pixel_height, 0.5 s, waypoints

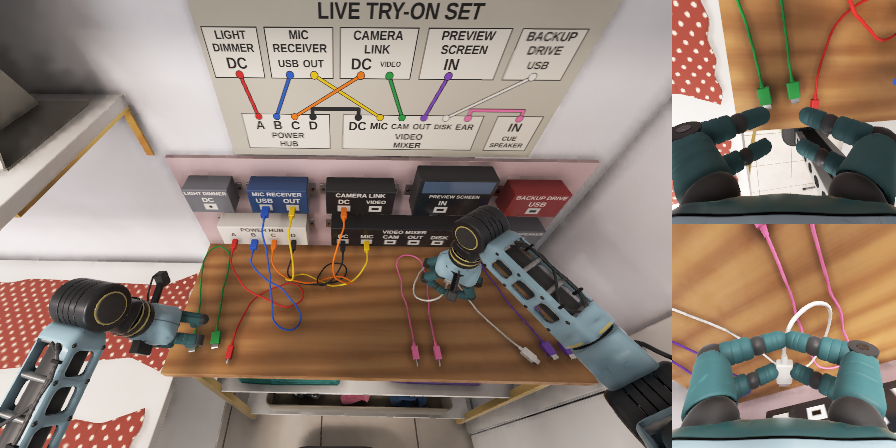R 252 599 330, 2 100 4, -90 0 44, 0, tips 19 -4 109, 19 7 109, -19 14 108, -19 -13 108. L -301 588 218, 16 97 17, 99 -16 -3, 24, tips 19 21 110, 19 -20 109, -19 -20 109, -19 20 109. Base. Head 0 49. Camera 670, 0 75 66, 100 0 0

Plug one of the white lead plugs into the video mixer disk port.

R440268069501450500500t500510491i500485487m500486490r500514490 L186334082500500500499t500501499i500500500m500500500r500500500 B500500500
